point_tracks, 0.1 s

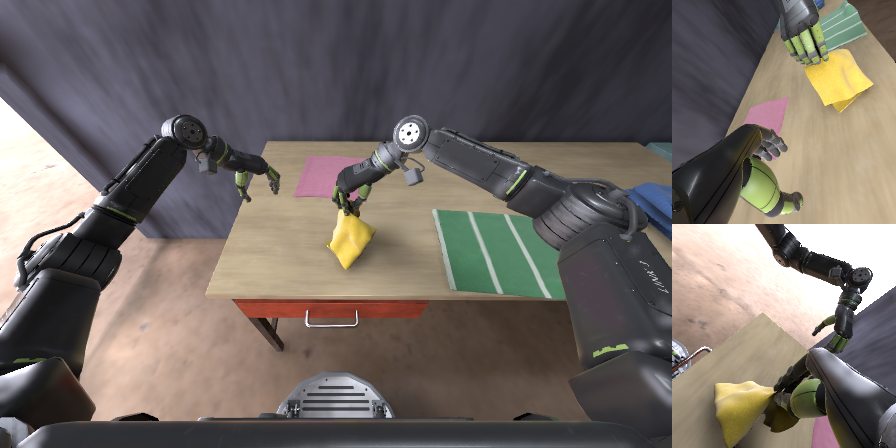R 35 -36 570, -8 66 75, -100 -1 -9, 0, tips 13 42 124, 21 53 126, 4 55 124, -12 49 122, -28 50 110. L -210 -86 630, 0 66 75, -87 37 -32, 60, tips 15 -9 124, 21 -84 125, 4 -84 125, -13 -84 122, -28 -87 109. Base. Head 0 49. Camera 1357, 0 -66 -75
0: (355.7, 169.0, 0.480)
1: (352.7, 208.8, 0.571)
2: (344.9, 208.7, 0.569)
3: (0.013, 0.042, 0.124)
4: (0.021, 0.053, 0.126)
5: (0.004, 0.055, 0.124)
6: (-0.012, 0.049, 0.122)
7: (-0.028, 0.050, 0.110)
10: (247.8, 154.8, 0.540)
11: (246.2, 197.4, 0.618)
12: (274.2, 188.0, 0.643)
13: (0.015, -0.009, 0.124)
14: (0.021, -0.084, 0.125)
15: (0.004, -0.084, 0.125)
16: (-0.013, -0.084, 0.122)
17: (-0.028, -0.087, 0.109)
base: (0.000, 0.000, 0.000)
head: (0.000, 0.850)

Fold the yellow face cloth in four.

0: (354.8, 168.7, 0.479)
1: (352.1, 208.6, 0.570)
2: (344.1, 208.4, 0.568)
3: (0.019, 0.075, 0.107)
4: (0.019, 0.032, 0.116)
5: (0.004, 0.048, 0.121)
10: (247.8, 154.8, 0.540)
11: (246.3, 197.3, 0.618)
12: (274.2, 188.0, 0.643)
13: (0.015, -0.010, 0.124)
14: (0.021, -0.085, 0.125)
16: (-0.013, -0.085, 0.122)
